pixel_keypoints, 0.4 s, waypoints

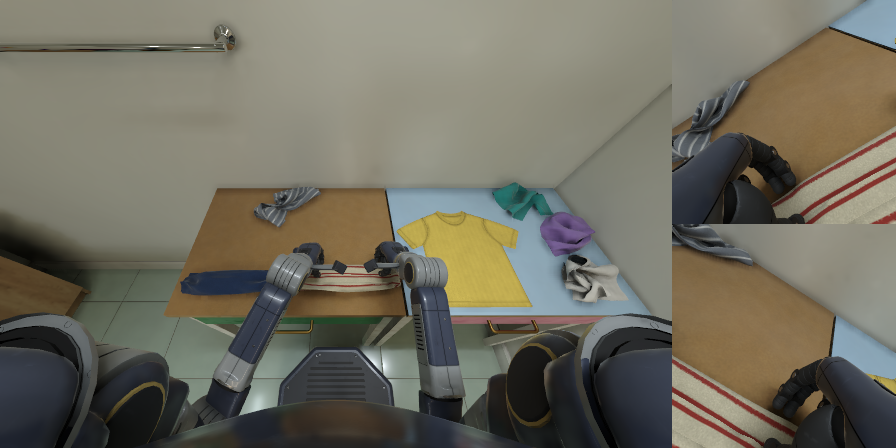R 137 128 689, -14 58 80, 0 -81 59, 28, tips 15 25 124, 24 68 125, 6 68 125, -10 40 66, -21 39 60. L -54 132 685, 14 59 80, 0 80 -60, 27, tips 15 -25 125, 24 -67 126, 6 -68 126, -10 -41 66, -21 -39 60. Base. Head 0 54. Camera 1447, 0 -58 -81

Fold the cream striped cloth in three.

R557534494544572500542555490t500506500i500493500m500494500r500500500l500500499 L473537493481574500482558487t500492499i500507499m500506499r500501500l500500500 B500500500 E499500
